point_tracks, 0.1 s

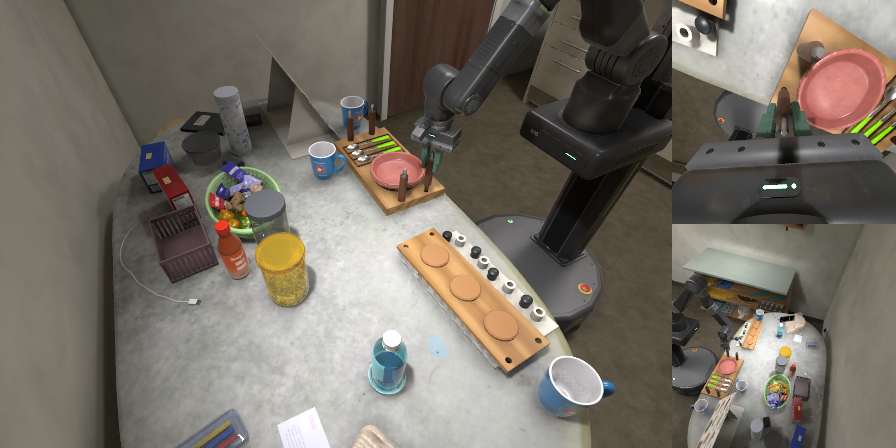R 252 -157 990, 5 68 73, -81 -41 43, 21. Base. Camera 748, -5 -68 -73
0: (436.4, 124.9, 0.902)
1: (436.6, 166.7, 0.981)
2: (422.5, 161.5, 0.999)
base: (0.000, 0.000, 0.000)

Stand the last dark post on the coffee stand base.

0: (436.1, 127.0, 0.906)
1: (432.7, 167.1, 0.990)
2: (425.8, 164.6, 0.999)
